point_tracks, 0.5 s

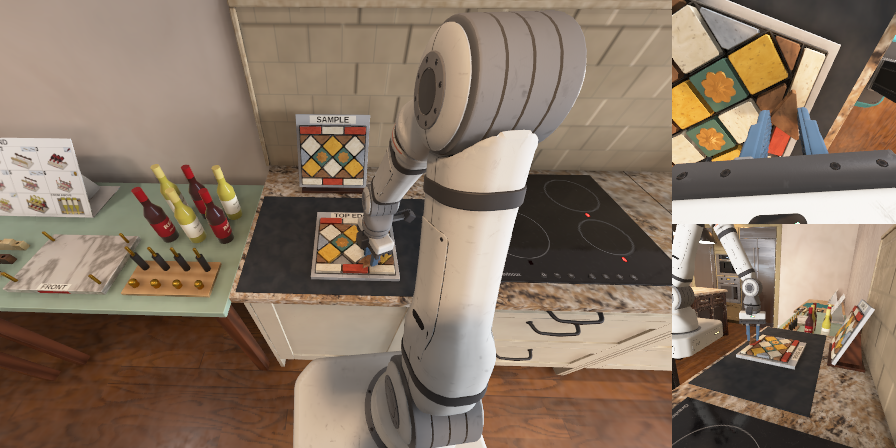R 99 93 750, 0 66 75, 38 69 -61, 28. Base. Camera 1603, 0 -66 -75
0: (374.5, 228.6, 0.660)
1: (366.1, 249.5, 0.765)
2: (373.9, 262.6, 0.735)
base: (0.000, 0.000, 0.000)

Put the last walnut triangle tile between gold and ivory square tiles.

0: (342.3, 223.7, 0.679)
1: (341.6, 247.9, 0.776)
2: (341.5, 253.6, 0.763)
